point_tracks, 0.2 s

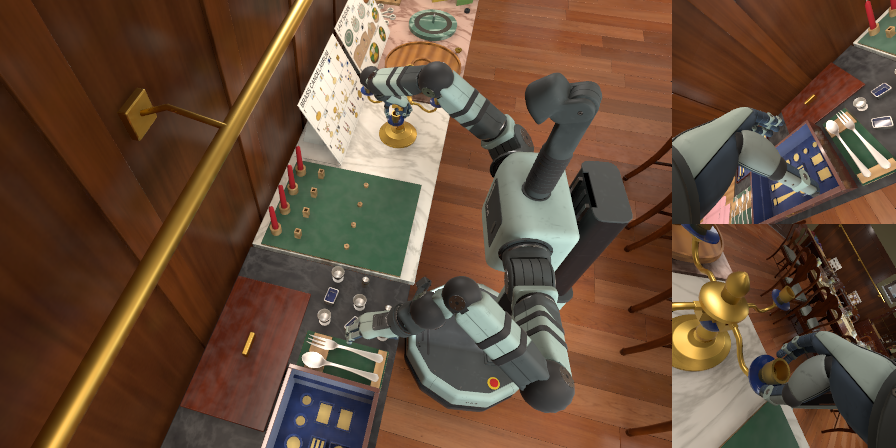R 208 -377 1604, 2 56 83, 99 -10 4, 43, tips 13 12 104, 20 67 105, 6 67 105, -9 33 55. L 83 243 1027, 2 56 83, 99 7 -7, 81, tips 13 10 103, 18 -89 104, 3 -89 105, -11 -90 102. Base. Camera 1344, -2 -56 -83
0: (398.4, 85.8, 1.505)
1: (386.3, 114.7, 1.603)
2: (404.2, 113.0, 1.605)
3: (0.013, 0.012, 0.104)
4: (0.020, 0.067, 0.105)
5: (0.006, 0.067, 0.105)
6: (-0.009, 0.033, 0.055)
10: (375.1, 310.8, 0.928)
11: (395.2, 334.9, 1.024)
12: (349.6, 330.9, 1.031)
13: (0.013, 0.010, 0.103)
14: (0.018, -0.089, 0.104)
15: (0.003, -0.089, 0.105)
16: (-0.011, -0.090, 0.102)
base: (0.000, 0.000, 0.000)

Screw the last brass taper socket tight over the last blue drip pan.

0: (398.6, 85.8, 1.504)
1: (388.1, 117.4, 1.594)
2: (402.5, 110.0, 1.613)
3: (0.013, 0.011, 0.104)
5: (0.006, 0.067, 0.106)
10: (374.9, 311.2, 0.928)
11: (395.1, 335.2, 1.024)
12: (349.5, 331.2, 1.031)
